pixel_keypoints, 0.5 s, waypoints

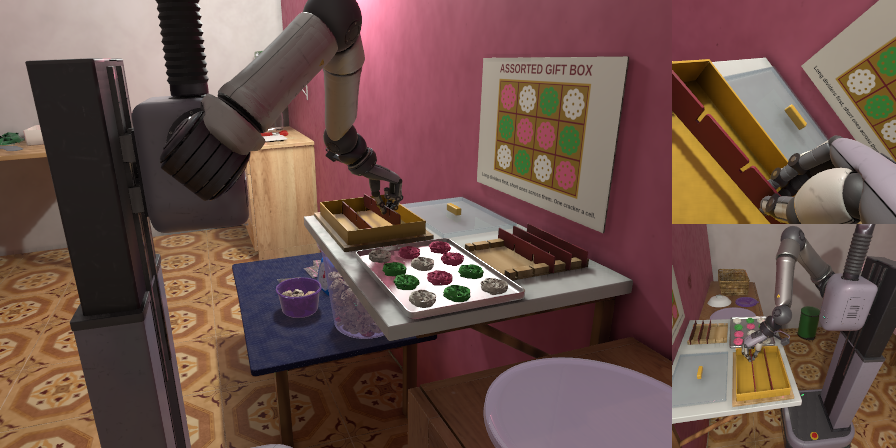R 112 -34 1112, 9 94 33, 95 -18 27, 0, tips 13 34 105, 20 45 105, 5 45 106, -8 35 50. Base. Camera 382, -4 -95 -32

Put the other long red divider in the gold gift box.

R547398496545477500553475500t501507498i499496499m500497498r500500500 B500500500
